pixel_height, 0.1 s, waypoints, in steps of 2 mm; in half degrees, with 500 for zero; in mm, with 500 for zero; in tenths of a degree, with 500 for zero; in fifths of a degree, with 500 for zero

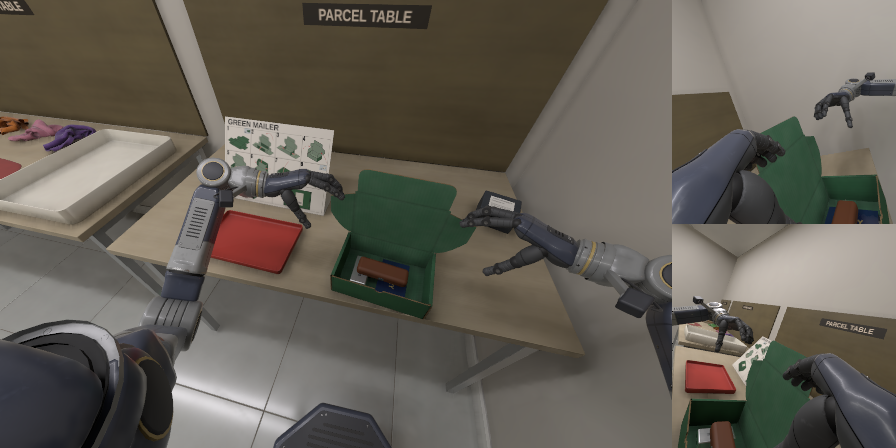R 285 377 299, -63 72 28, -41 -63 66, 92, tips 15 -7 124, 21 100 125, 4 100 125, -12 100 121, -28 99 105. L -31 377 409, 67 72 -18, -74 62 -26, 91, tips 15 7 125, 21 -100 125, 4 -100 125, -13 -100 122, -28 -99 105. Base. Head 11 46. Camera 1450, 0 72 69, 100 0 0

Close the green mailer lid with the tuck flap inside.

R475204554507491513499i500500500m500500500r500500500l499501500 L339176554498509486499i500500500m500500500r500500500l500498500 B500501500 E499500
